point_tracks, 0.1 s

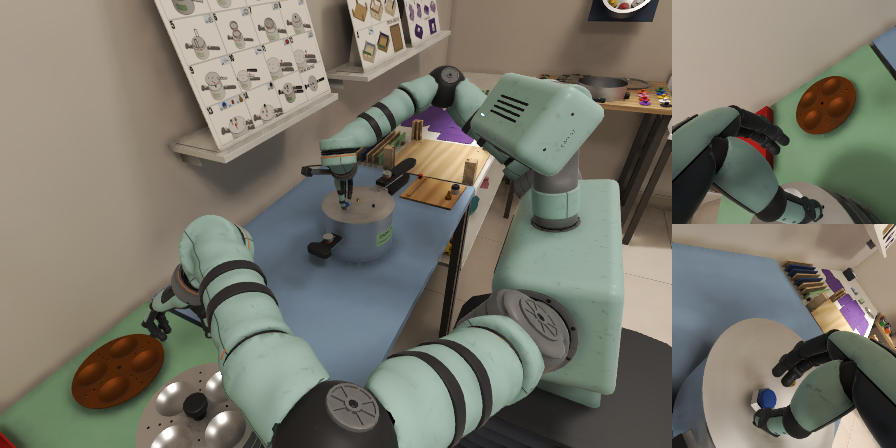R 24 -65 1009, 6 83 56, 23 -56 80, 34, tips 13 16 105, 20 62 105, 6 62 106. L -236 169 609, 5 83 56, 99 1 -11, 59, tips 12 -4 104, 18 -75 105, 3 -76 105. Base. Camera 685, -5 -83 -56
0: (342.0, 155.8, 0.942)
1: (341.9, 203.5, 0.988)
2: (346.1, 193.2, 1.031)
3: (0.013, 0.016, 0.105)
4: (0.020, 0.062, 0.105)
5: (0.006, 0.062, 0.106)
10: (162.4, 273.0, 0.541)
11: (209.7, 331.3, 0.604)
12: (161.8, 329.5, 0.613)
13: (0.012, -0.004, 0.104)
14: (0.018, -0.075, 0.105)
15: (0.003, -0.076, 0.105)
base: (0.000, 0.000, 0.000)

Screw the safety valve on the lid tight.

0: (341.9, 157.8, 0.945)
1: (346.4, 205.1, 0.991)
2: (341.8, 195.0, 1.035)
5: (0.006, 0.063, 0.106)
10: (162.6, 272.8, 0.542)
11: (209.8, 331.2, 0.605)
12: (161.8, 329.4, 0.613)
13: (0.012, -0.003, 0.104)
14: (0.018, -0.076, 0.105)
